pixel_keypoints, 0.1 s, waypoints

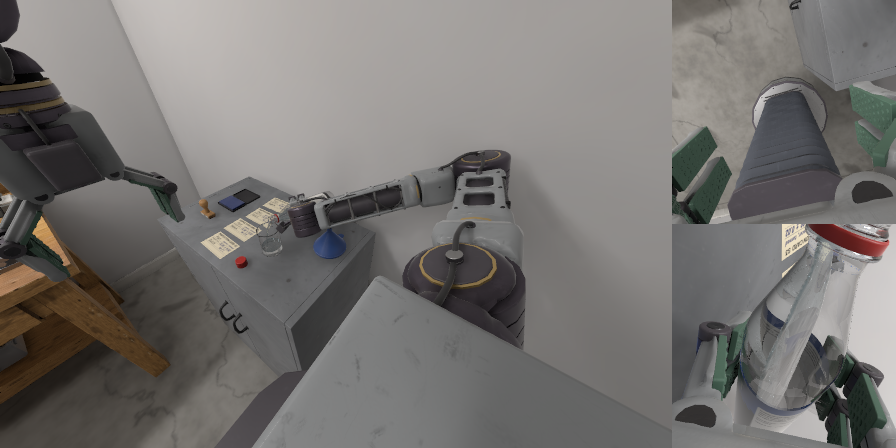R -123 -49 776, -21 -16 96, -26 -94 -22, 64. L -275 18 292, 0 77 64, 59 -52 62, 112. Camera 568, 0 -77 -64

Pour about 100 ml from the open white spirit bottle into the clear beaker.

R466483499466492498460462501 L213384498340483499219569499
